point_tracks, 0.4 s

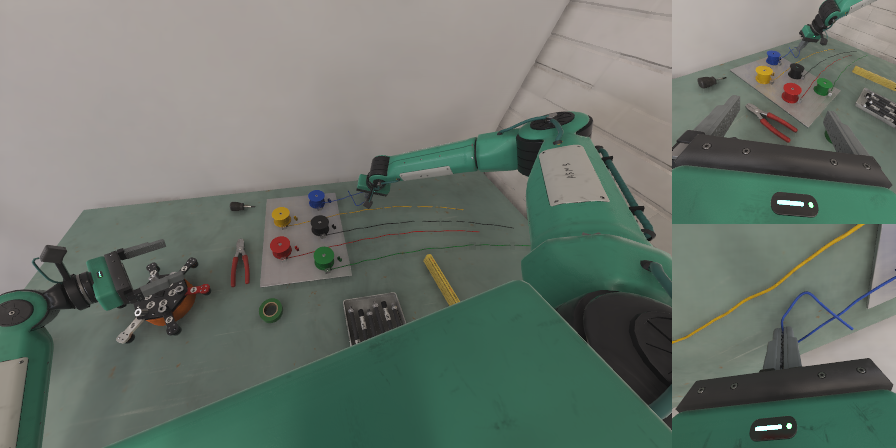R 125 -114 885, -7 23 97, -98 -19 -2, 1. L -389 83 519, 69 -32 65, 70 55 -47, 110. Base. Head -20 50. Camera 641, 0 -64 -77
0: (374.0, 181.6, 0.768)
1: (369.4, 194.6, 0.885)
2: (364.1, 193.5, 0.884)
10: (94.5, 284.6, 0.441)
11: (176.9, 277.5, 0.489)
12: (157.4, 242.4, 0.550)
base: (0.000, 0.000, 0.000)
head: (-0.345, 0.874)

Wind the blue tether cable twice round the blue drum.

0: (373.9, 181.7, 0.768)
1: (370.7, 194.8, 0.885)
2: (362.7, 193.2, 0.884)
10: (94.7, 284.6, 0.441)
11: (177.0, 277.4, 0.489)
12: (157.5, 242.4, 0.550)
head: (-0.343, 0.875)
